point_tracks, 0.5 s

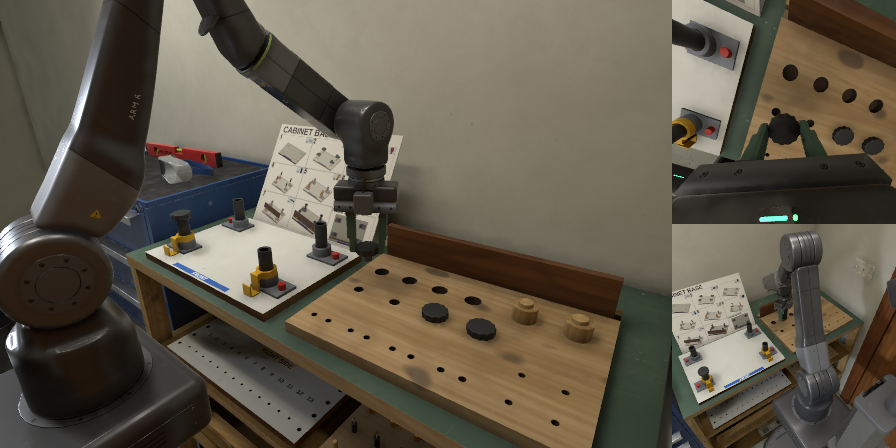R 59 40 770, 4 93 37, 97 4 -22, 43. Base. Camera 443, -4 -93 -37
0: (365.4, 182.5, 0.725)
1: (349.8, 243.3, 0.777)
2: (383.3, 245.2, 0.763)
base: (0.000, 0.000, 0.000)

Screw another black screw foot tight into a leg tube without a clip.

0: (311.9, 163.9, 0.824)
1: (305.0, 223.0, 0.853)
2: (324.7, 216.2, 0.885)
